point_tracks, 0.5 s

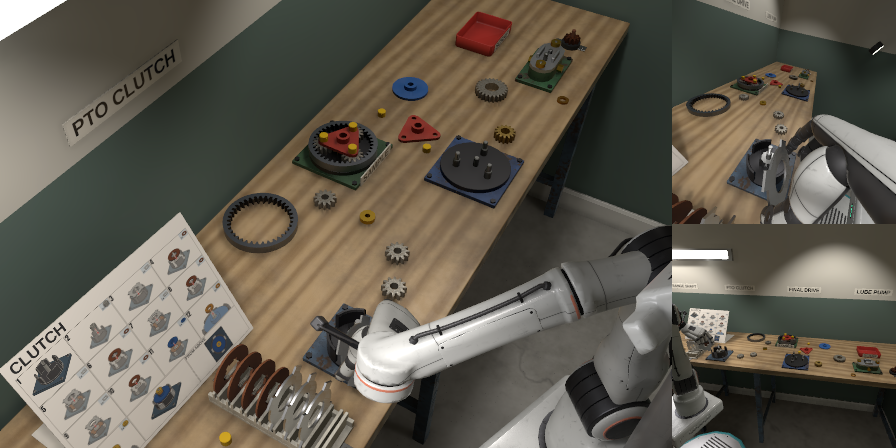R 44 227 1343, -32 47 82, 54 -63 57, 67, tips 20 7 176, 21 126 178, 9 63 90, -14 59 80, -31 59 72. Base. Camera 1275, 0 -68 -73
0: (384.0, 324.5, 1.245)
1: (346.7, 365.3, 1.319)
2: (371.3, 331.0, 1.368)
3: (0.020, 0.007, 0.176)
4: (0.021, 0.126, 0.178)
5: (0.009, 0.063, 0.090)
6: (-0.014, 0.059, 0.080)
7: (-0.031, 0.059, 0.072)
base: (0.000, 0.000, 0.000)

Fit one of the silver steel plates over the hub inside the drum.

0: (346.8, 275.1, 1.321)
1: (343.7, 330.7, 1.383)
2: (363.5, 304.3, 1.424)
3: (0.021, 0.016, 0.177)
4: (0.021, 0.117, 0.178)
5: (0.009, 0.064, 0.089)
6: (-0.015, 0.061, 0.080)
7: (-0.030, 0.059, 0.073)
